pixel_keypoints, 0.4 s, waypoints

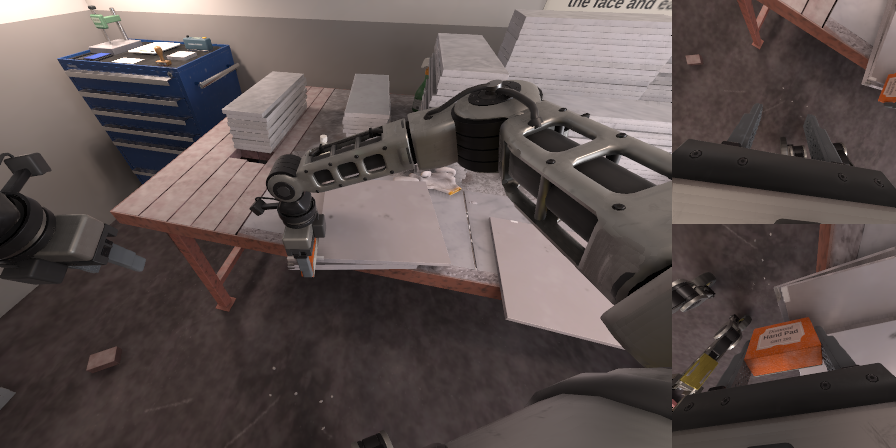R -57 71 566, 9 69 71, 6 -72 69, 74. L -332 59 382, -1 40 92, 100 -3 3, 55. Base. Head -17 46. Camera 1318, 0 -69 -72

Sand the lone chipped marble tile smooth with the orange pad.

R465492492472574497477526490 L191514498 B500500500 E501500
